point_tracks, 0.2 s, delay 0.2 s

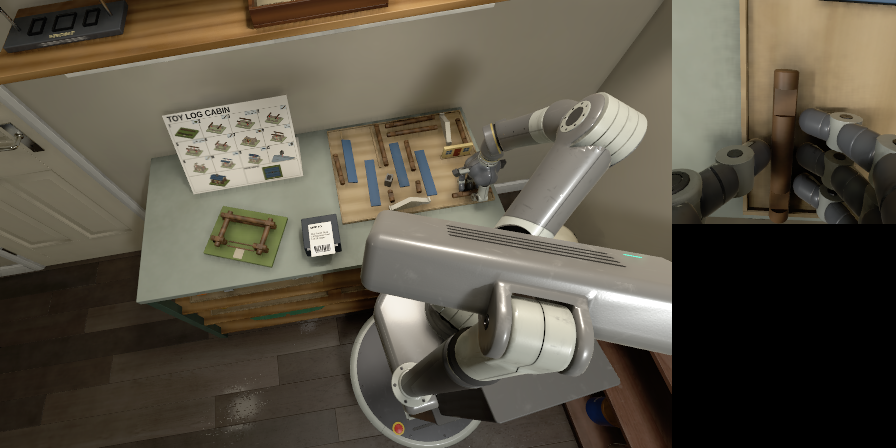R 475 -118 1257, 7 45 89, -15 -88 45, 20, tips 0 -23 176, 30 20 178, 0 20 178, -30 20 179. Base. Camera 1137, -7 -45 -89
0: (481.6, 169.1, 1.150)
1: (473.5, 194.0, 1.248)
2: (469.8, 184.4, 1.266)
3: (0.000, -0.023, 0.176)
4: (0.030, 0.020, 0.178)
5: (0.000, 0.020, 0.178)
6: (-0.030, 0.020, 0.179)
base: (0.000, 0.000, 0.000)

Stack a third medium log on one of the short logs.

0: (481.8, 169.8, 1.149)
1: (472.8, 192.2, 1.251)
2: (471.0, 187.4, 1.260)
3: (0.000, -0.013, 0.173)
4: (0.030, 0.014, 0.176)
5: (0.000, 0.014, 0.176)
6: (-0.030, 0.013, 0.177)
